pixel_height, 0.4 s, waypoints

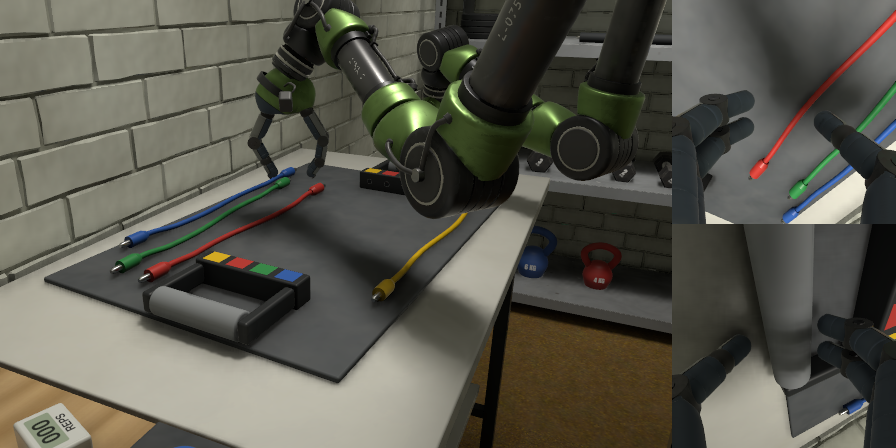R 155 318 1150, -35 90 -26, -44 -40 -80, 51, tips 0 -35 146, 12 33 146, -12 33 147. L -68 251 899, 7 100 -1, -100 7 1, 46, tips 0 32 145, 12 -30 147, -12 -31 147. Base. Camera 349, 0 36 93, 100 -1 0

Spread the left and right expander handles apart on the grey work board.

R411165031500500500501t500498500i500501500m500500500 L317155077503554507501t500500500i500500500m500500500 B500500500
